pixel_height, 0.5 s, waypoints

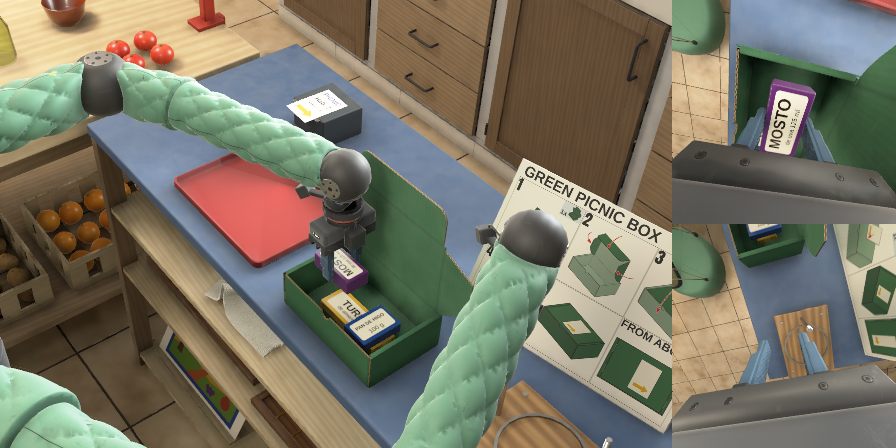R 248 1007 862, -9 99 12, 79 0 61, 40. L 31 1147 1135, 0 100 0, 79 0 61, 47. Base. Camera 1260, 1 68 74, 100 -2 0

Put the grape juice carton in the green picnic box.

R492333252500500500500 L339292042500500500515 B500500500
